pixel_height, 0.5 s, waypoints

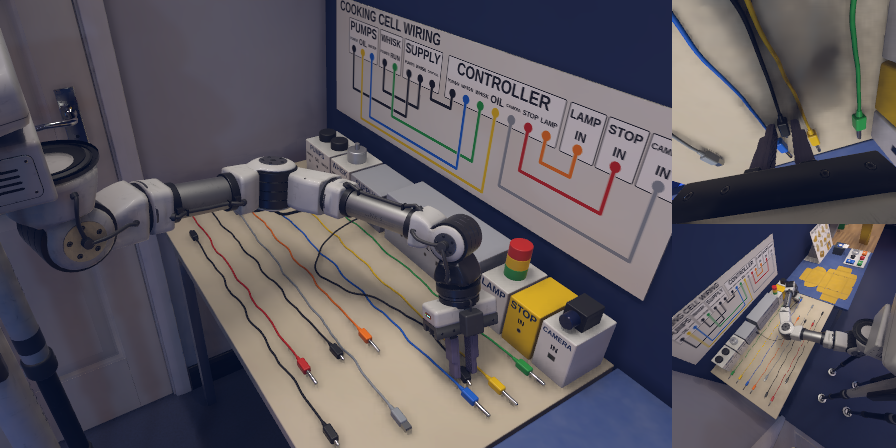R 209 694 610, 11 94 -32, 94 0 34, 20. Base. Camera 715, 0 56 83, 100 0 0

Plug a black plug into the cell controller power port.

R462362027501501501480 B500500500
